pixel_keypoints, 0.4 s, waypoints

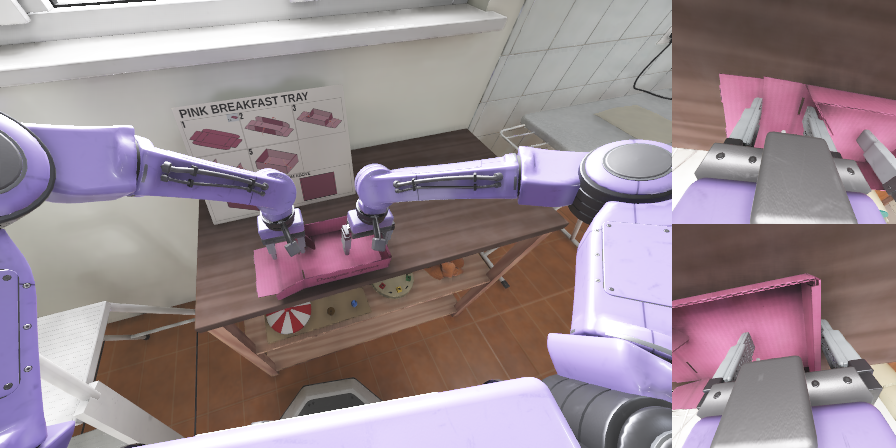R 76 52 670, -1 61 79, 96 -21 17, 93. L -121 64 649, 0 60 80, 97 -20 16, 60. Base. Camera 575, 0 -61 -79

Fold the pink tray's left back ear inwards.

R532493525506543524549526520 L450484520474522517441534516 B500500500
